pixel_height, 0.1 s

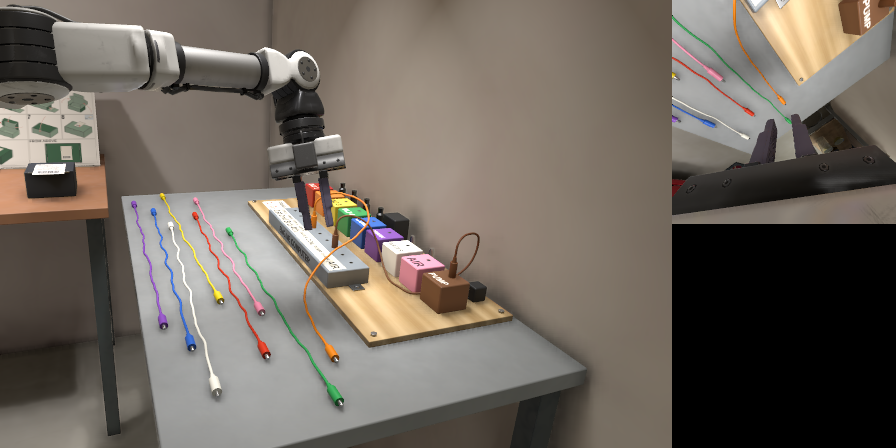R -11 262 756, 23 91 -34, 97 -24 2, 22. Base. Camera 443, 2 33 94, 100 -6 0

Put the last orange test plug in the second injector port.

R324239162484489507500
